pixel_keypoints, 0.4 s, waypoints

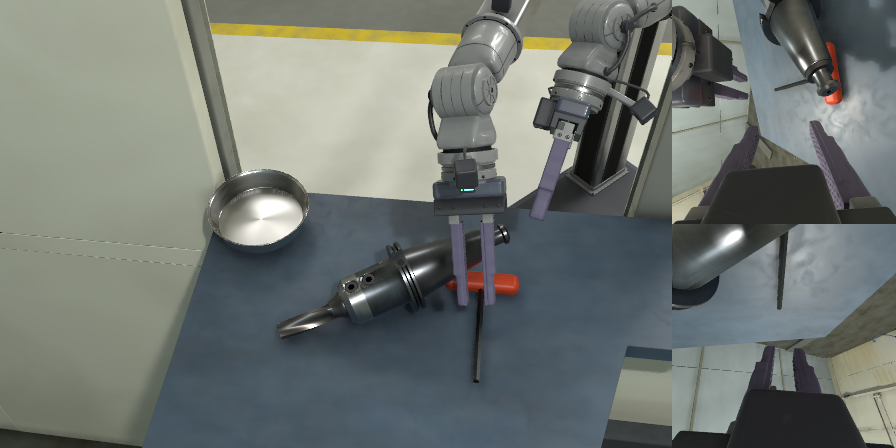R 167 84 973, 8 99 13, 96 -4 -29, 19. L 254 -18 1023, -30 95 8, 25 0 97, 55. Camera 930, -6 -64 -76

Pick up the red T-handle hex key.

R629509556620649557651649557 L723397550695526546694527549
